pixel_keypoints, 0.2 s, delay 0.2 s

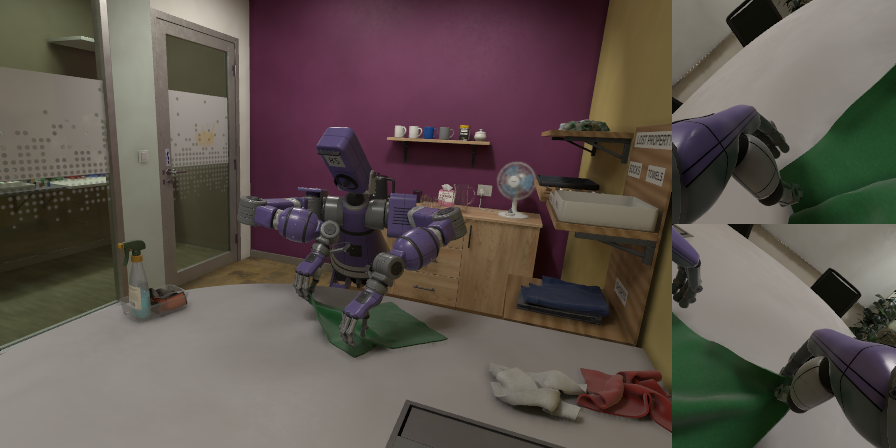R -89 232 1316, -10 98 16, -59 7 -81, 0, tips 16 45 122, 20 57 126, 4 54 125, -12 51 122. L 54 319 1160, -3 97 24, 78 -13 61, 45, tips 15 -17 125, 21 -76 126, 4 -77 125, -12 -77 121. Base. Camera 617, 4 -97 -22

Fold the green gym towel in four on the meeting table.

R475551500474604500470606500t505532481i500476489m500490495r500500500 L519610499523664497509673501t500500500i500500500m500500500r500499500 B500500500
